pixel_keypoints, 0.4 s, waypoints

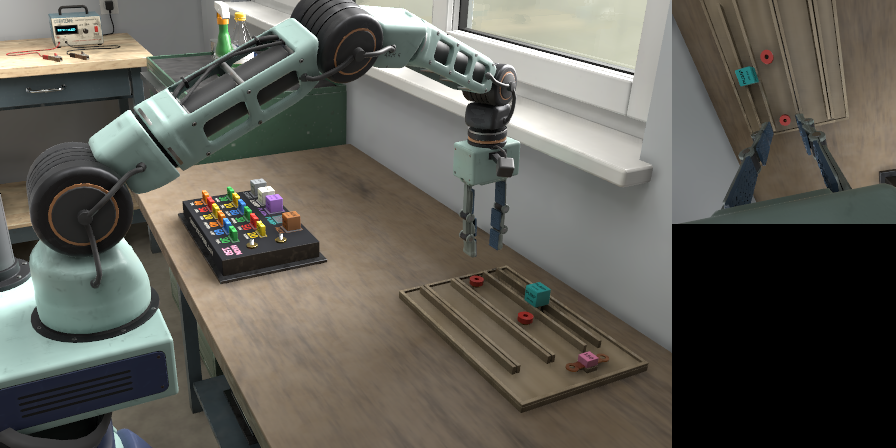R 260 28 1228, 6 90 42, -91 22 -36, 43. Base. Camera 645, 0 -91 -41

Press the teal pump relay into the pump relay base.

R702458457714547460683562460 B500500500
